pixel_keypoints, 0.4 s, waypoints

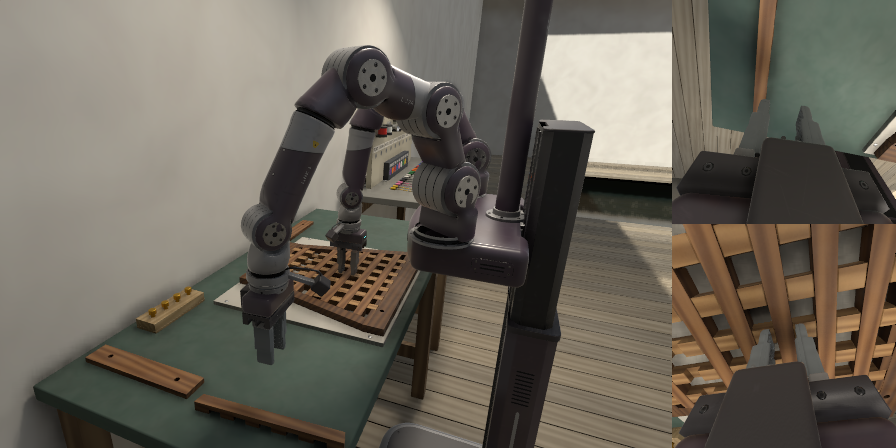R 35 131 1199, -1 94 33, 92 14 -36, 28. L -112 216 708, -1 94 33, 32 -31 90, 34. Base. Camera 566, 1 -94 -33

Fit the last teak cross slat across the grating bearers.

R516478514 L425633458436711462421742459 B500500500
